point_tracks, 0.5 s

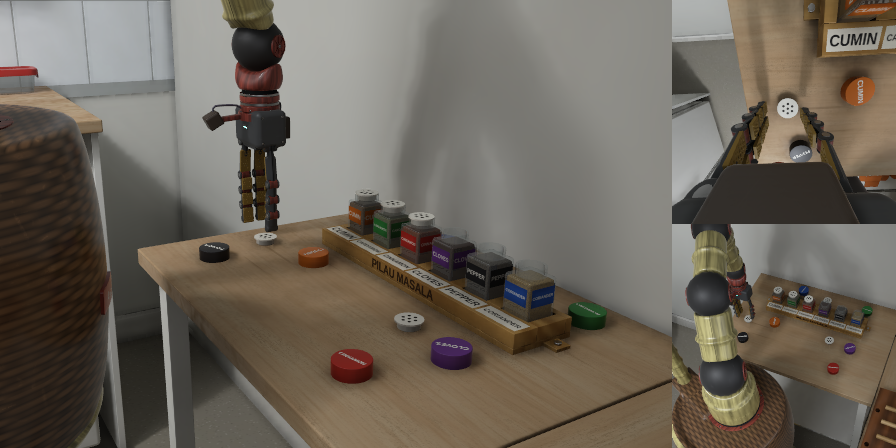R -123 -16 1237, -1 95 31, 51 27 -82, 53. Base. Camera 416, 1 -95 -31
0: (259.8, 143.0, 1.199)
1: (252.5, 207.7, 1.267)
2: (271.1, 219.1, 1.207)
base: (0.000, 0.000, 0.000)

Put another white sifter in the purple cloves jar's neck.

0: (261.7, 153.6, 1.199)
1: (254.3, 217.8, 1.266)
2: (272.9, 229.7, 1.206)
